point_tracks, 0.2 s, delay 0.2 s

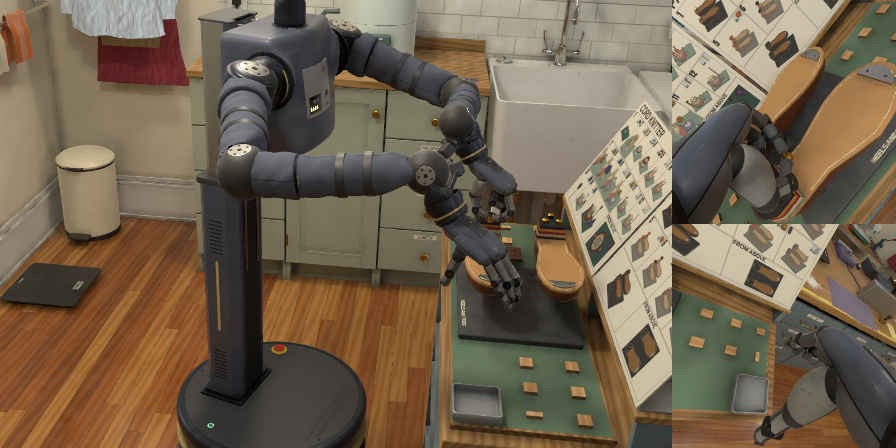R 241 109 1365, -3 90 44, 89 22 -39, 96, tips 15 -12 123, 21 106 124, 4 106 125, -13 107 122, -28 104 102. L 327 -6 1705, -3 89 45, -88 -23 40, 2, tips 18 -33 107, 19 -55 110, 6 -45 62, -10 -43 56, -22 -42 51. Base. Camera 923, 3 -90 -44
0: (485.8, 223.9, 1.312)
1: (445.3, 279.0, 1.388)
2: (511.4, 296.6, 1.342)
3: (0.015, -0.012, 0.123)
4: (0.021, 0.106, 0.124)
5: (0.004, 0.106, 0.125)
6: (-0.013, 0.107, 0.122)
7: (-0.028, 0.104, 0.102)
10: (497.4, 167.2, 1.652)
11: (485.5, 218.8, 1.710)
12: (495.4, 221.2, 1.701)
13: (0.018, -0.033, 0.107)
14: (0.019, -0.055, 0.110)
15: (0.006, -0.045, 0.062)
16: (-0.010, -0.043, 0.056)
17: (-0.022, -0.042, 0.051)
base: (0.000, 0.000, 0.000)

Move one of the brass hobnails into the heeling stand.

0: (485.7, 223.6, 1.312)
1: (445.3, 278.7, 1.388)
2: (511.4, 296.3, 1.342)
10: (498.4, 192.9, 1.583)
11: (487.3, 245.7, 1.641)
12: (495.9, 248.9, 1.630)
13: (0.018, -0.042, 0.102)
14: (0.021, -0.043, 0.102)
16: (-0.010, -0.044, 0.055)
17: (-0.021, -0.042, 0.051)
